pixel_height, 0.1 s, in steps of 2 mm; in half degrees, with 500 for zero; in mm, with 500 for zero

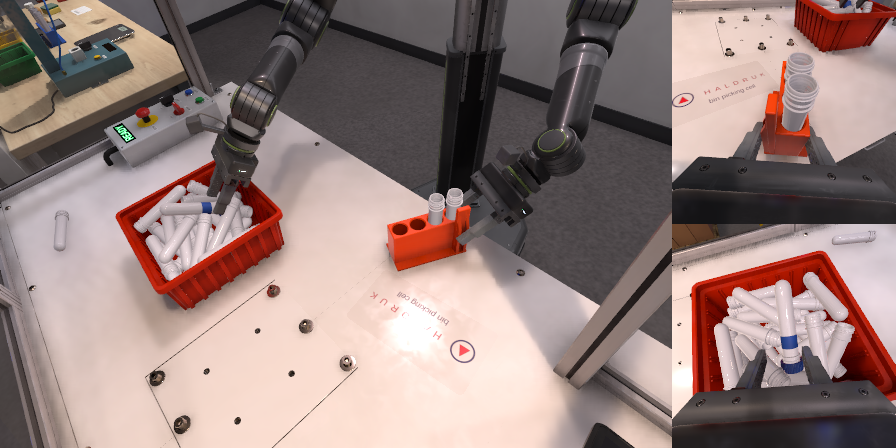R -314 515 557, -57 78 -27, -44 0 90, 48. L 151 573 482, -79 58 -20, -24 0 97, 54. Camera 1477, -10 74 66, 99 14 0

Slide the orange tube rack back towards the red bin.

R219192489500500500500 L456224452500500501490
